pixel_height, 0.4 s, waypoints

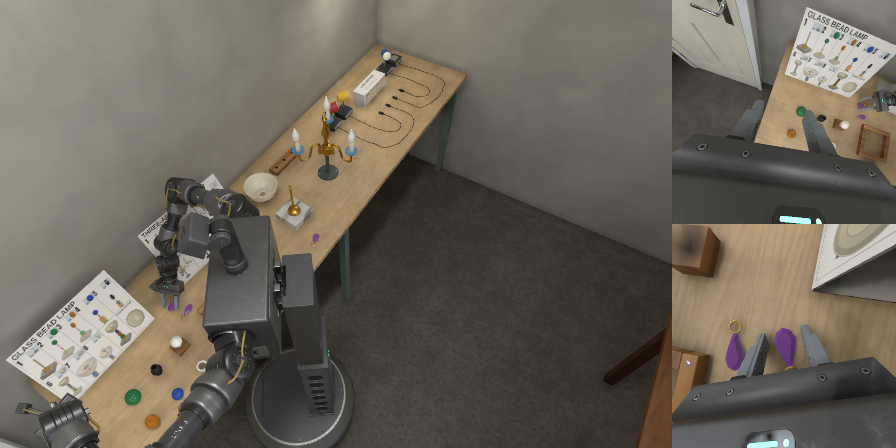R -763 1736 868, -11 84 -53, -98 0 19, 46. L -800 1279 321, -54 79 28, 45 0 89, 55. Base. Camera 1752, -3 80 59, 100 4 0

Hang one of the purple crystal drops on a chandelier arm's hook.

R169305016500500500490 L057414473 B500500500
